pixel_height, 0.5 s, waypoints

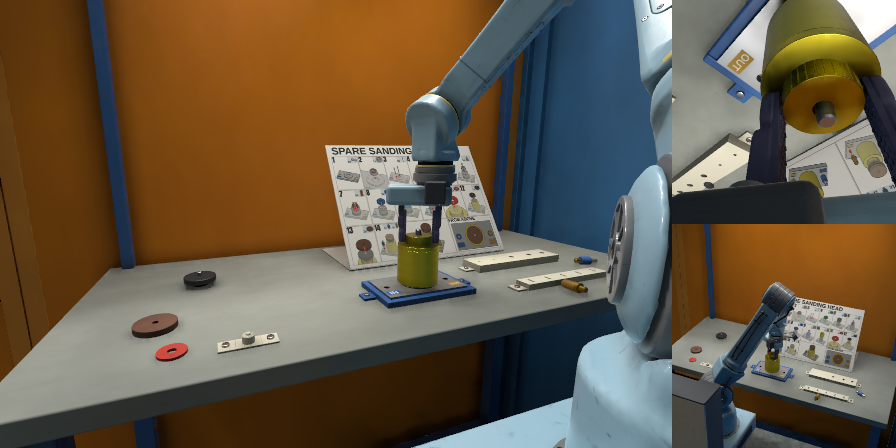R 163 127 571, -1 100 1, -98 -1 22, 43. Camera 229, 0 18 98, 100 1 0

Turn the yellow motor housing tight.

R426237101500606500491
